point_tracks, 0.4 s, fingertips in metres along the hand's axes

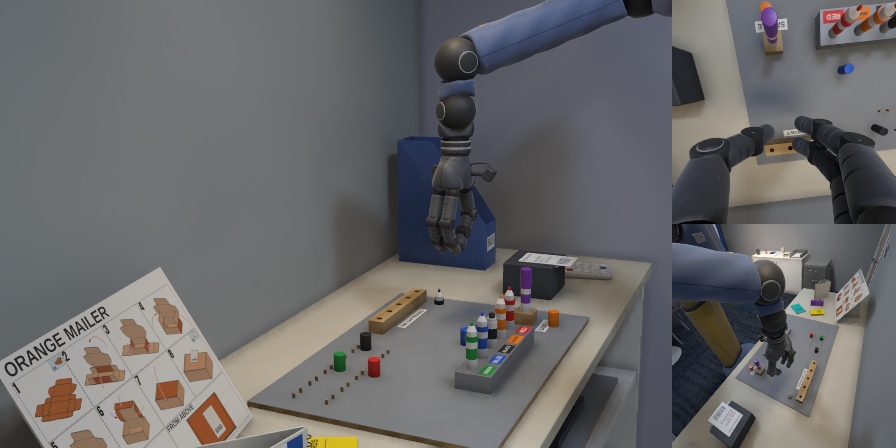R 239 36 1758, 1 98 19, -61 16 -78, 24, tips 0 -24 176, 15 23 178, -15 22 178. Base. Camera 603, -3 -97 -23
0: (454.2, 181.8, 1.735)
1: (458.8, 238.9, 1.775)
2: (448.0, 242.7, 1.740)
3 thumb: (0.000, -0.024, 0.176)
4 index: (0.015, 0.023, 0.178)
5 middle: (-0.015, 0.022, 0.178)
base: (0.000, 0.000, 0.000)

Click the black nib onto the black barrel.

0: (435.4, 208.5, 1.810)
1: (435.8, 262.7, 1.852)
2: (435.0, 267.3, 1.809)
5 middle: (-0.015, 0.023, 0.179)
